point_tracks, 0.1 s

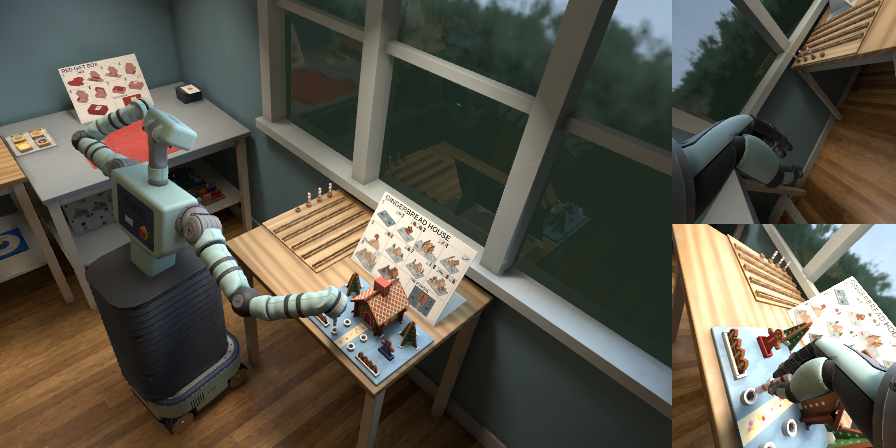R -1 291 1522, -5 76 65, 33 -60 73, 5, tips 13 31 105, 17 49 106, 5 48 106. L -689 -336 2038, -6 77 64, -94 18 -30, 22, tips 12 -22 105, 18 -57 105, 4 -57 105. Base. Camera 1297, 5 -77 -64
0: (336.7, 288.9, 1.444)
1: (333.3, 317.1, 1.513)
2: (335.9, 311.4, 1.531)
3: (0.013, 0.031, 0.105)
4: (0.017, 0.049, 0.106)
5: (0.005, 0.048, 0.106)
10: (169.0, 118.8, 1.962)
11: (168.5, 144.9, 2.032)
12: (178.7, 143.7, 2.044)
13: (0.012, -0.022, 0.105)
14: (0.018, -0.057, 0.105)
15: (0.004, -0.057, 0.105)
base: (0.000, 0.000, 0.000)

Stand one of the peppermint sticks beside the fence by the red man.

0: (336.7, 290.0, 1.447)
1: (333.6, 317.7, 1.517)
2: (335.7, 313.1, 1.532)
3: (0.014, 0.041, 0.102)
4: (0.017, 0.045, 0.105)
5: (0.005, 0.044, 0.104)
10: (168.9, 118.8, 1.962)
11: (168.4, 144.9, 2.032)
12: (178.6, 143.7, 2.045)
13: (0.013, -0.022, 0.104)
